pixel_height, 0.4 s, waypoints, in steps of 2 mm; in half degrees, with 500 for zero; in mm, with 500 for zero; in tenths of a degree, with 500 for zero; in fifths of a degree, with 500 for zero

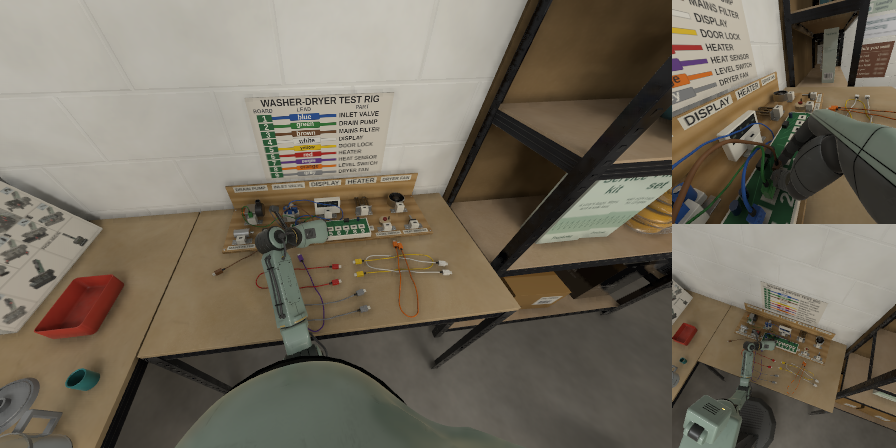R -84 641 597, -8 74 66, 98 -5 17, 3, tips 20 40 148, 21 70 150, 8 55 75, -13 52 67. Base. Head -17 46. Camera 1516, 0 72 70, 100 0 0

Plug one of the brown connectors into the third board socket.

R314229435499498500499t500499500i500500500m500500500r500500500 B500500500
